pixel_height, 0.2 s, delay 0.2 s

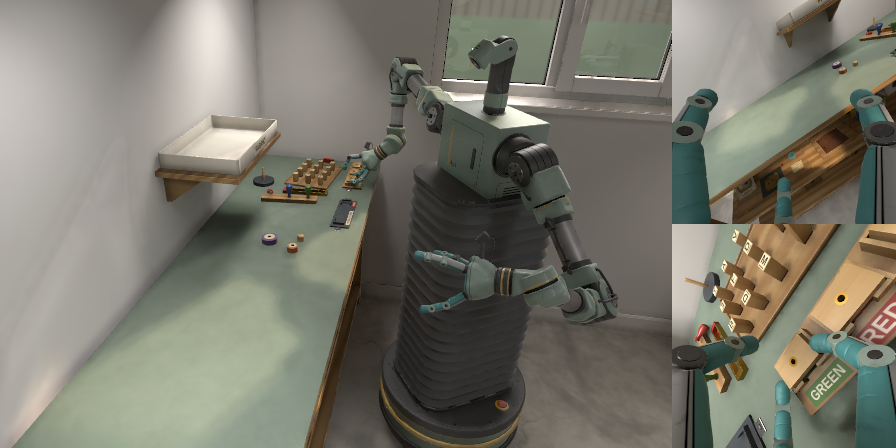R 80 830 1940, -72 68 14, 67 73 -12, 61, tips 0 -38 143, 34 18 143, -34 18 143. L 223 635 930, -89 18 43, 43 -4 90, 142, tips 0 82 147, 71 -41 147, -71 -41 147. Base. Camera 875, 1 48 88, 100 -2 0

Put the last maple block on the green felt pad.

R350171061500500500509t500495503i503503502m497504503 L427272240500500500500 B500500500
